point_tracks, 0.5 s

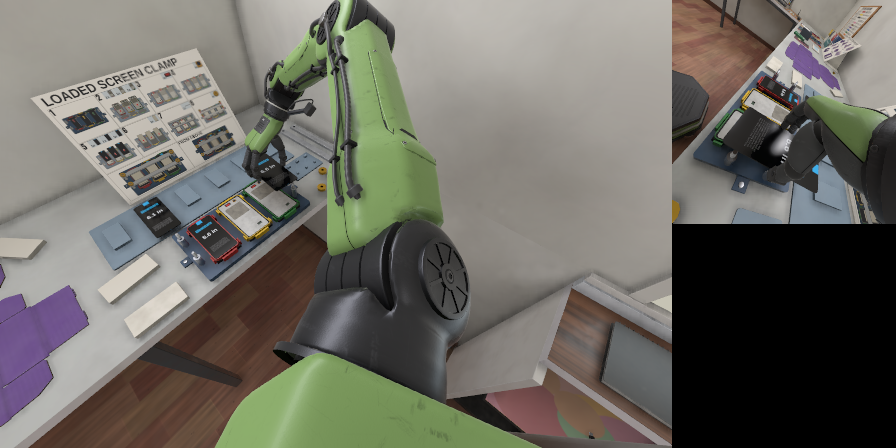R -182 -152 695, -1 62 78, -73 53 -43, 68, tips 15 5 125, 23 88 125, 6 89 125, -10 43 56. Base. Head -68 53. Camera 557, 0 -60 -80
0: (259.3, 128.1, 0.601)
1: (282.1, 161.1, 0.714)
2: (255.0, 175.1, 0.676)
3: (0.015, 0.005, 0.125)
4: (0.023, 0.088, 0.125)
5: (0.006, 0.089, 0.125)
6: (-0.010, 0.043, 0.056)
base: (0.000, 0.000, 0.000)
head: (-1.190, 0.918)

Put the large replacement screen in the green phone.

0: (259.9, 127.7, 0.597)
1: (280.5, 162.0, 0.708)
2: (257.8, 173.7, 0.676)
3: (0.016, 0.017, 0.124)
4: (0.023, 0.082, 0.125)
5: (0.006, 0.084, 0.125)
base: (-0.043, -0.002, 0.092)
head: (-1.188, 0.918)
